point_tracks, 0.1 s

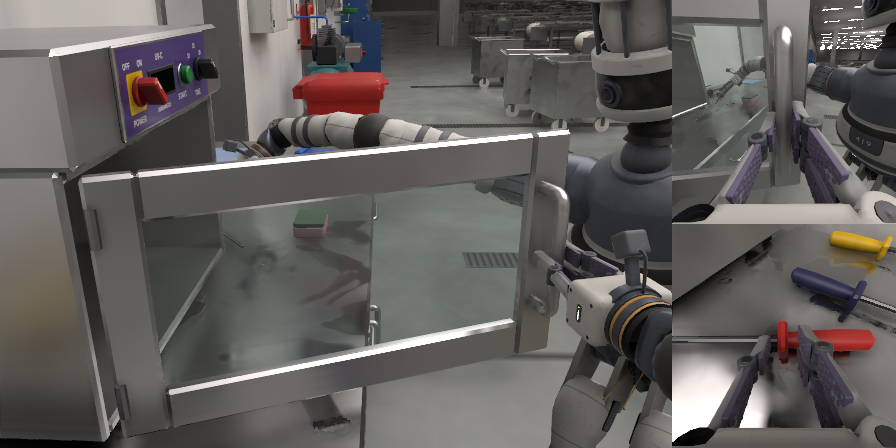R -272 -34 1346, -64 75 -16, -51 -26 82, 31. L 258 45 716, -18 -33 93, 98 -9 16, 15. Camera 465, -2 -94 -35
0: (248.2, 168.1, 1.365)
1: (216.1, 210.6, 1.325)
2: (208.1, 205.0, 1.366)
10: (616.3, 307.5, 0.605)
11: (567.5, 259.7, 0.719)
12: (540.3, 262.6, 0.714)

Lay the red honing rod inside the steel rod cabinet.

0: (247.9, 168.1, 1.365)
1: (213.3, 208.9, 1.337)
2: (210.1, 206.7, 1.353)
10: (617.3, 307.6, 0.605)
11: (562.0, 260.4, 0.718)
12: (546.4, 262.1, 0.714)
